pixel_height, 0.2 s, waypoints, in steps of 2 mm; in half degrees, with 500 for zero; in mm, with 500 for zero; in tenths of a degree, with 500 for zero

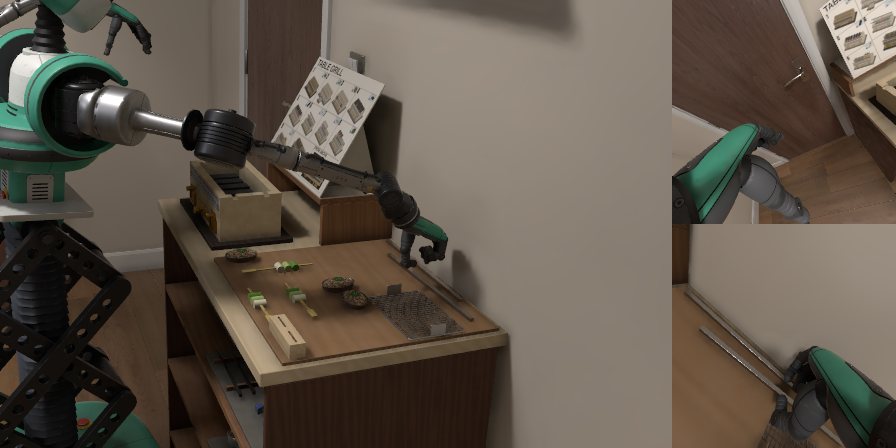R 208 652 1539, 3 100 4, 86 -4 51, 10, tips 17 29 107, 18 64 108, 6 43 74, -10 40 66, -21 39 59. L -572 336 2268, 0 100 0, -85 0 -53, 96, tips 15 12 123, 21 -106 124, 4 -106 125, -13 -107 122, -28 -104 102. Base. Camera 1525, 2 34 94, 100 -5 0

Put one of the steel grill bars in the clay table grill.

R427267435499507498501t500500500i499500500m500500500r500500500l500500500 L127050594500500500500 B500500500
